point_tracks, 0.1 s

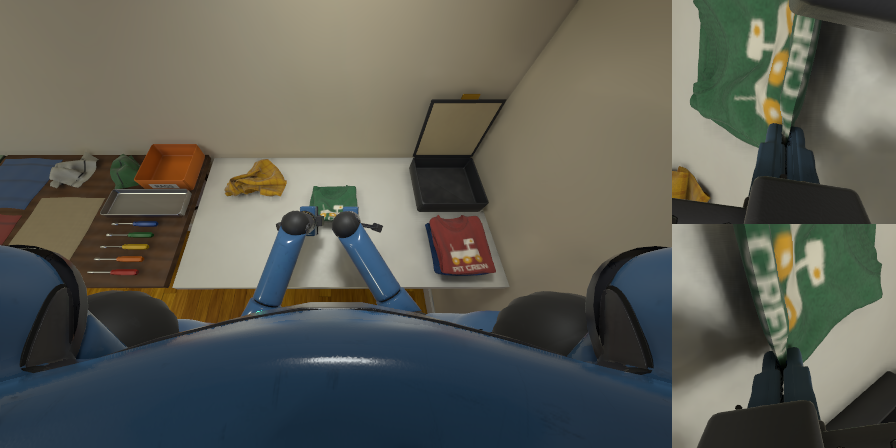R 66 -18 830, 17 -9 98, 0 -100 -10, 7. L -70 -19 830, 18 -9 98, 0 100 9, 6. Base. Head 0 63. Camera 796, 0 -45 -89
0: (349.2, 220.9, 0.712)
1: (352.8, 221.7, 0.831)
2: (352.9, 214.5, 0.828)
10: (306.3, 220.4, 0.713)
11: (316.1, 221.4, 0.832)
12: (316.0, 214.4, 0.829)
base: (0.000, 0.000, 0.000)
head: (0.003, 1.098)

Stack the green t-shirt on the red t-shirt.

0: (349.6, 216.5, 0.695)
1: (353.2, 216.5, 0.813)
2: (353.2, 211.0, 0.811)
10: (305.5, 216.7, 0.695)
11: (315.7, 216.6, 0.813)
12: (315.6, 211.1, 0.811)
